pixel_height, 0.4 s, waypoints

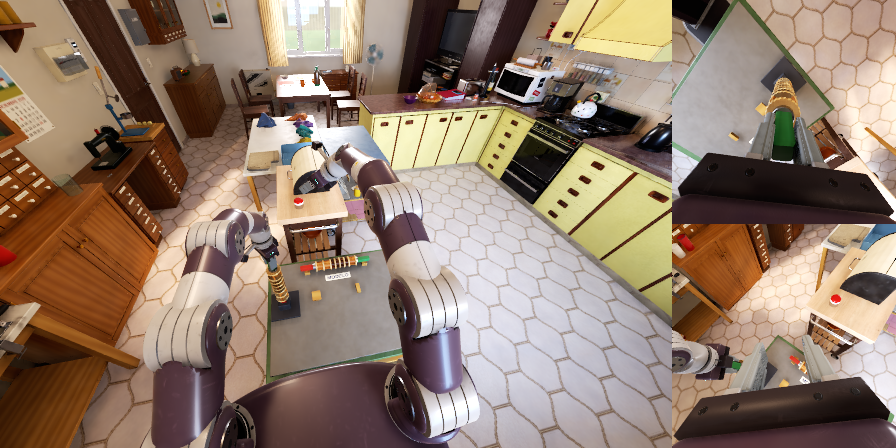R -96 467 662, -59 70 40, 56 0 83, 50. L -253 721 507, 0 100 0, -73 0 69, 28. Base. Camera 1102, 0 71 71, 100 0 0

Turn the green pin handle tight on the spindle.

R308184635 L270262381500613500495 B500500500
